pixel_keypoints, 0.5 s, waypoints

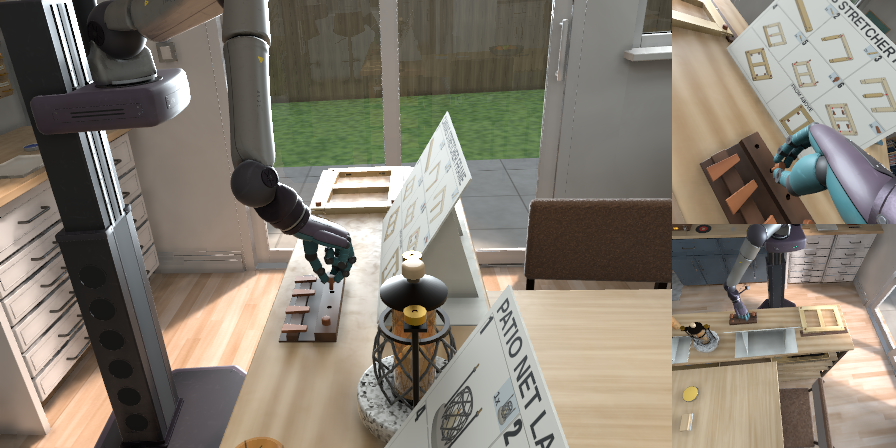R -12 93 982, 8 91 41, 93 -21 29, 5, tips 15 38 124, 24 57 126, 6 59 125, -10 43 56, -22 42 51. Base. Camera 552, -7 -90 -42

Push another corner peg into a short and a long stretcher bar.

R486427571486515570496511568t501514495i498493497m500494498r500501500l500500500 B500500500
